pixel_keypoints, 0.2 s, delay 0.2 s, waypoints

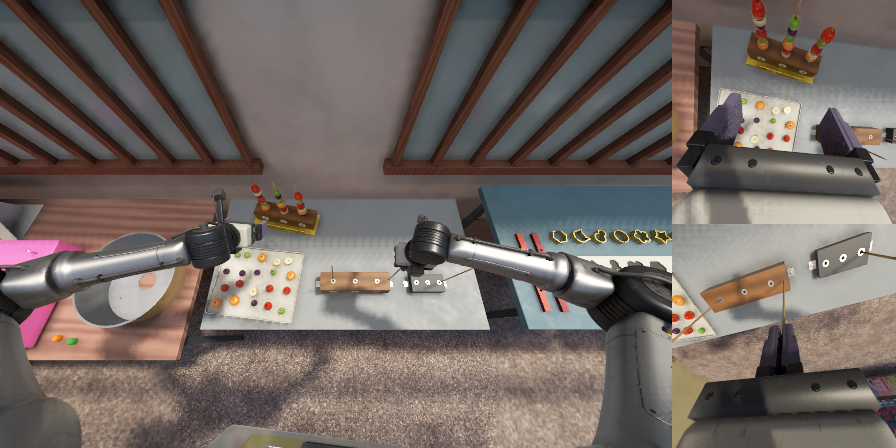R 200 114 639, 0 42 91, 99 10 -4, 3. L -254 7 635, 5 -23 97, 100 8 -4, 94. Base. Head 6 64. Camera 940, 0 -43 -90

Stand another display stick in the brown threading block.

R543539505534557505539558505 L387521500429506499390501502 B500500500 E500500
